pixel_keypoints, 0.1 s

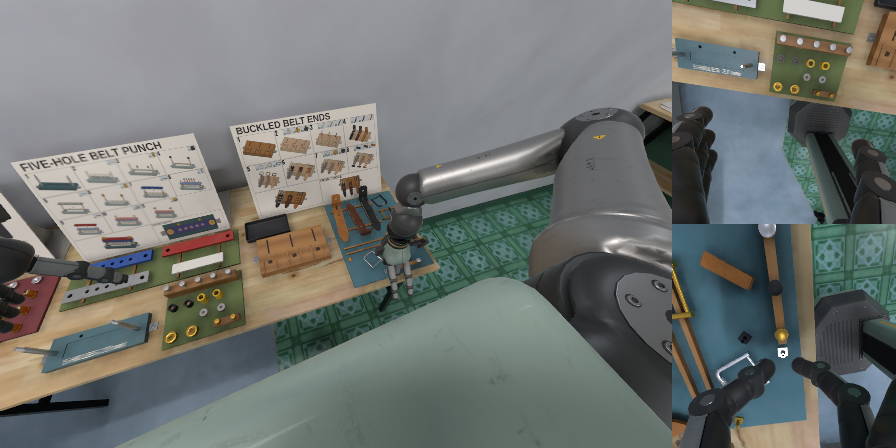R 167 134 716, 1 61 79, 26 76 -59, 15, tips 0 -18 145, 23 103 129, 0 15 147, -23 103 129. L -443 113 363, 0 59 81, 93 -30 22, 126, tips 0 76 145, 23 -74 147, 0 -74 147, -23 -74 147. Base. Head -22 54. Camera 708, 0 -59 -81

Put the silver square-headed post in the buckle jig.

R558533511548554514553572506t500500500i500500500m500500500r500500500 L136552499 B500500500 E501500
